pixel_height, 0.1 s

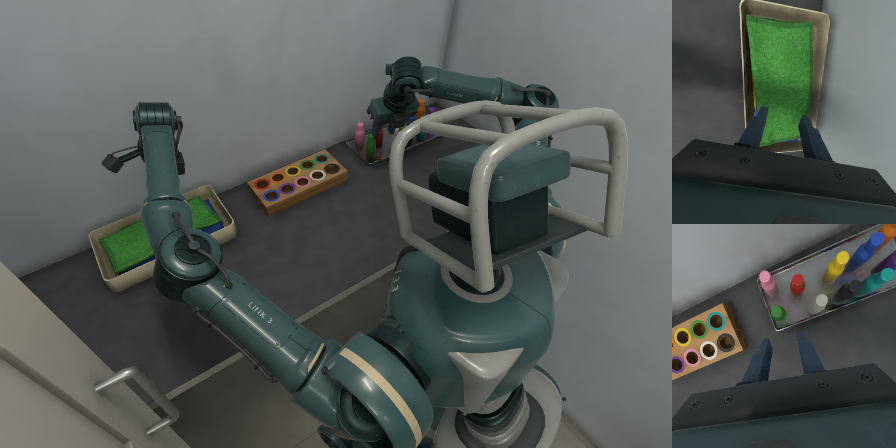R 113 650 902, -15 92 35, 92 1 38, 35. L -382 627 643, -27 96 6, -39 -16 91, 44. Base. Camera 781, -1 75 67, 100 2 0

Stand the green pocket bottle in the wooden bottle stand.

R377128123 L162196154 B500500500
